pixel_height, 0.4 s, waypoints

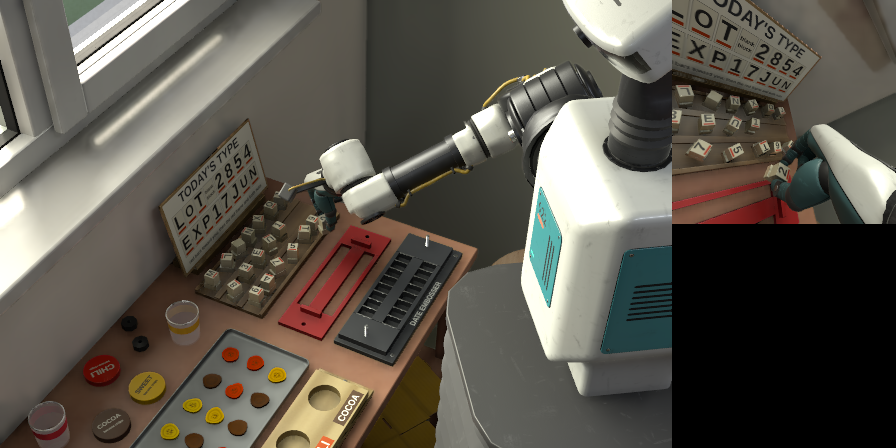R -31 1189 1337, 10 99 1, -42 3 91, 6, tips 15 32 124, 16 60 125, 6 45 63, -10 42 57, -22 42 51. Base. Camera 1275, -1 67 74, 100 1 0

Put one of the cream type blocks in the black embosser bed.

R370242085502569506494t501514495i502487495m500500500r499501499l500499500 B500500500
